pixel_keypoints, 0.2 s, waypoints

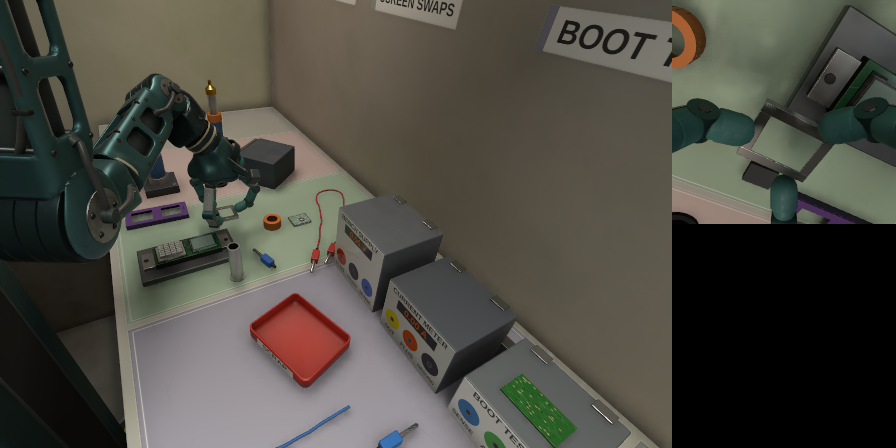R -225 -20 692, -7 79 62, -88 24 -40, 46, tips 0 -29 137, 28 16 137, -28 16 137. Base. Camera 468, 7 -79 -61

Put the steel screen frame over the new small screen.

R362415437386494439360504445t500500500i492496497m508496497 B500500500
